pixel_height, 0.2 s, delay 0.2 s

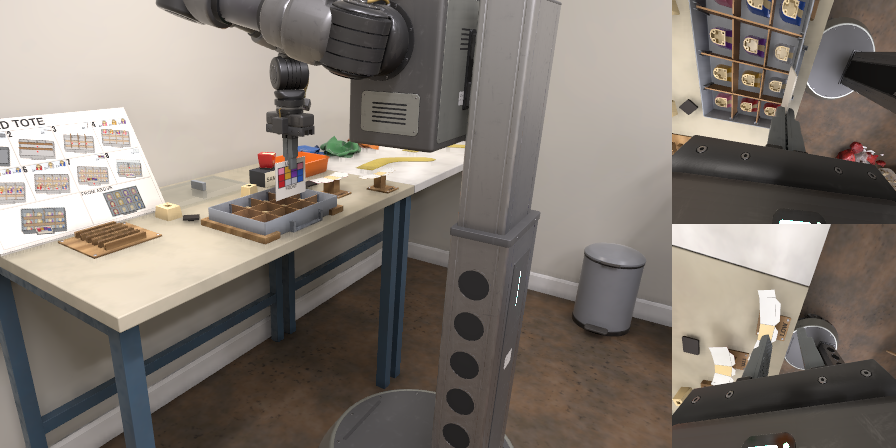R 198 274 1578, 0 100 0, 99 0 -12, 36. L -106 262 1176, 0 100 0, 81 0 -58, 1. Base. Camera 425, 0 33 94, 100 -1 0

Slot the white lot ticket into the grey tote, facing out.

R396140152 L306169146500500500499 B500500500
